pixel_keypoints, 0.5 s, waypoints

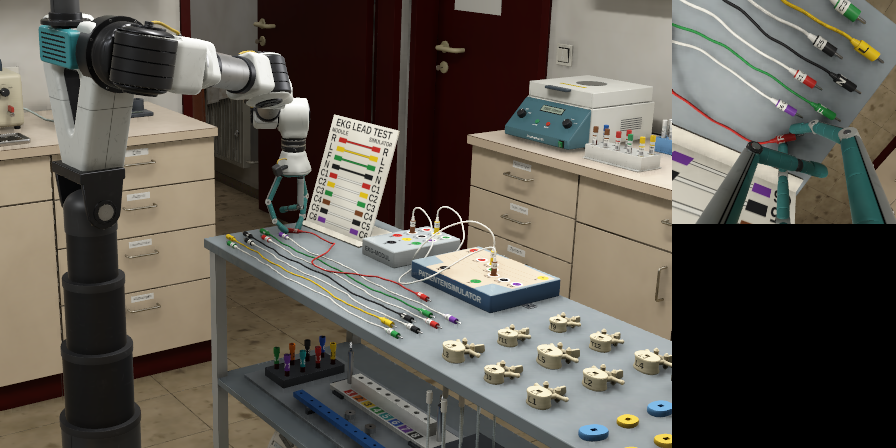R -106 15 2595, -2 96 29, -56 -25 79, 47, tips 0 53 154, 16 7 196, -17 8 197. Base. Camera 763, 2 -96 -28

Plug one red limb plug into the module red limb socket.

R457438500463512502450504499t500500500i497498501m511494500 B500500500
